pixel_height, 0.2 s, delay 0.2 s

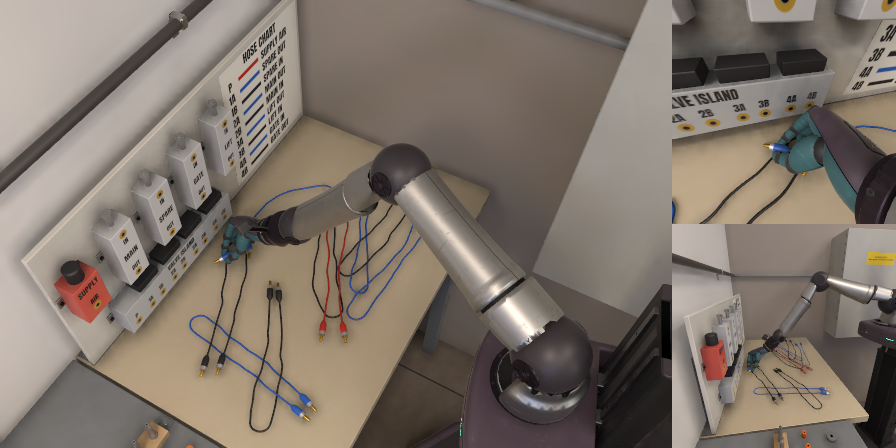R -246 1265 852, -49 83 -26, -47 0 88, 2, tips 16 34 125, 16 57 126, 6 45 62, -10 42 56, -22 41 51. Base. Camera 1280, 0 80 59, 100 0 0

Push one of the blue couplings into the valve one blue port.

R229254021500500500498t500518494i503484494m500500500r499501499l500500500 B500500500
